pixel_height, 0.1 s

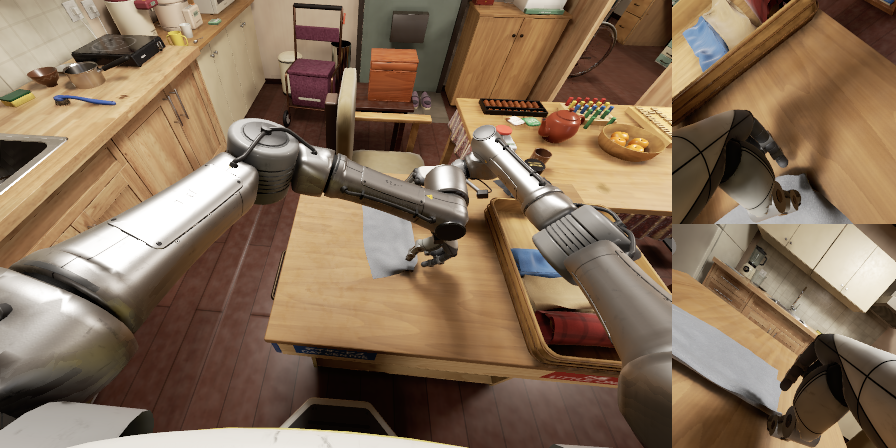R 221 600 578, -40 92 3, -91 -40 6, 20, tips 15 26 134, 16 76 135, 7 47 80, -11 44 71. L 209 598 366, -47 88 3, -88 -47 6, 18, tips 15 -27 134, 16 -75 136, 7 -46 80, -11 -44 71. Base. Camera 638, 0 78 63, 100 0 0

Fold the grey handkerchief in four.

R410195059500501492499t500499500i500500500m500500500r500500500 L418255062499500490499t500500500i500500500m500500500r500500500 B500500500
